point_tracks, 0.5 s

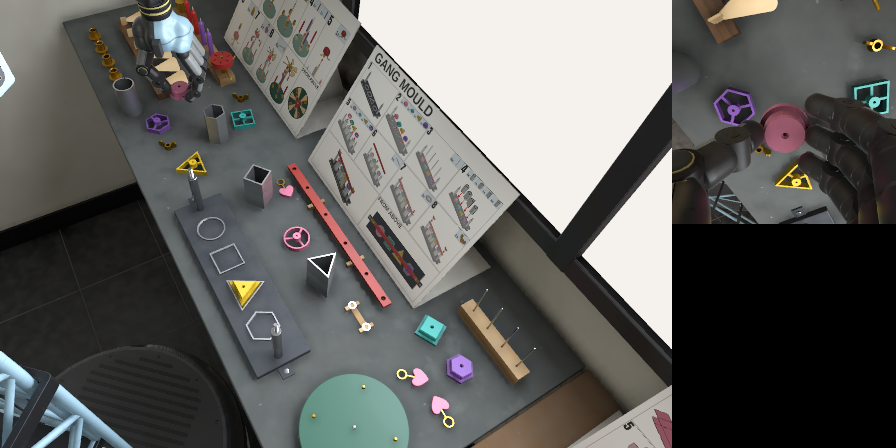R -346 -307 1155, -2 56 83, 100 -2 3, 35, tips 0 -29 176, 30 26 178, 0 29 179, -30 25 178. Camera 905, 6 -57 -82
0: (163.4, 36.1, 1.056)
1: (164.6, 83.1, 1.155)
2: (189.9, 82.8, 1.156)
3: (0.000, -0.029, 0.176)
4: (0.030, 0.026, 0.178)
5: (0.000, 0.029, 0.179)
6: (-0.030, 0.025, 0.178)

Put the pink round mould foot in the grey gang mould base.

0: (142.4, 77.8, 0.965)
1: (149.4, 124.8, 1.064)
2: (169.5, 124.7, 1.065)
3: (0.000, -0.028, 0.175)
4: (0.030, 0.027, 0.178)
5: (0.000, 0.026, 0.178)
